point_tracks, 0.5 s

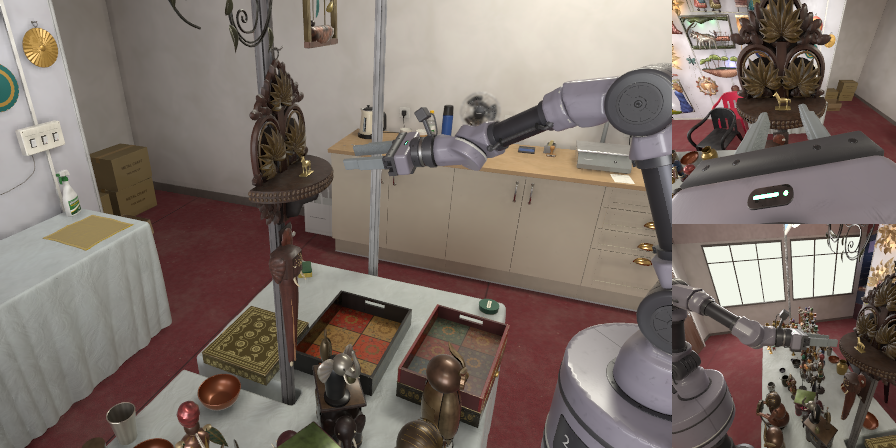R 42 -153 1083, -88 0 47, 38 -60 70, 52. Camera 1914, -1 -90 -44
0: (403.4, 152.2, 1.026)
1: (348.0, 164.1, 1.058)
2: (358.9, 148.4, 1.109)

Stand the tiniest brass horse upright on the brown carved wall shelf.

done
